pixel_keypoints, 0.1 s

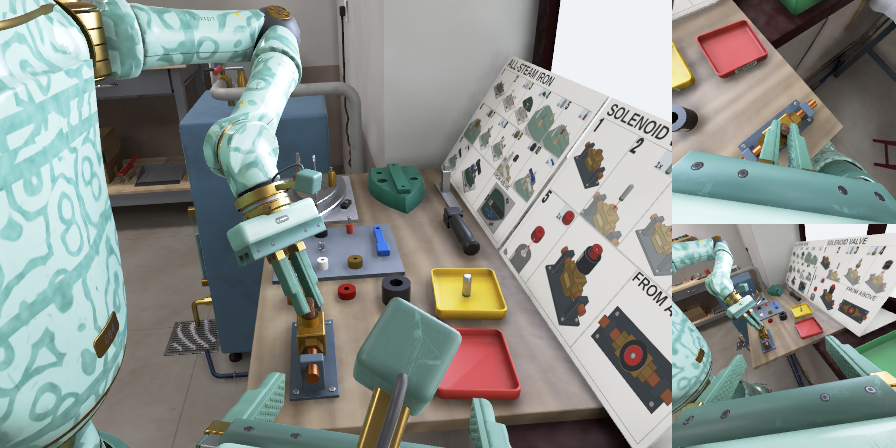R 21 107 297, 18 -9 98, 98 7 -17, 110. L -36 98 651, 40 92 -1, -75 32 -58, 11. Camera 465, -5 -89 -45

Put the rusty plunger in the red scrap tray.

R499918500 L433480497464616502477605493
